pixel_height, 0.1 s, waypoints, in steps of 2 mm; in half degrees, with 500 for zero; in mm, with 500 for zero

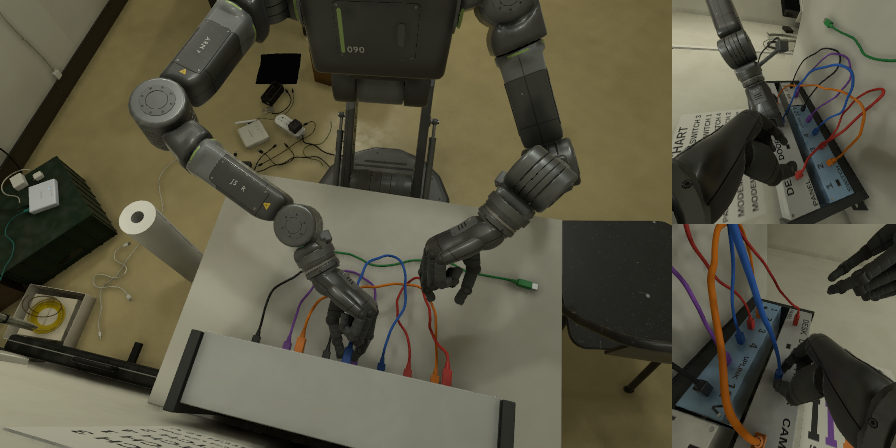R -43 703 106, -17 48 -86, 97 -5 -22, 1, tips 16 35 124, 16 58 125, 7 45 63, -10 43 56, -22 41 51. L 114 658 185, -8 69 -72, 99 0 -11, 16, tips 15 -25 125, 15 -69 125, 6 -44 74, -10 -40 66, -22 -39 59. Camera 1653, -8 90 43, 100 9 0

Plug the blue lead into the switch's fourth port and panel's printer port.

R346352475500501500499t501513496i502488496m500500500r499500499l501499500 L449294495501494501509t500508500i500493500m500500500r500500500l500500500
